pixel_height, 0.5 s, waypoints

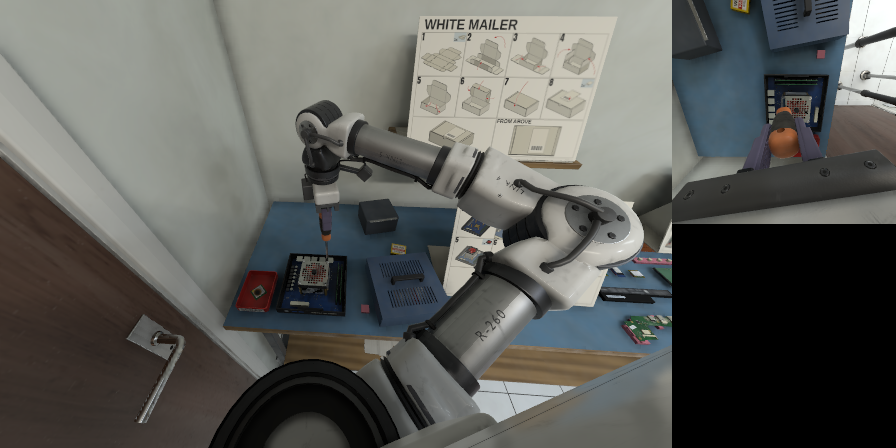R -25 374 390, 1 100 0, 17 0 -98, 31. Base. Head -16 45. Camera 620, 0 71 71, 100 0 0

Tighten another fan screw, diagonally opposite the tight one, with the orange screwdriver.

R324218246499367500490 E500500
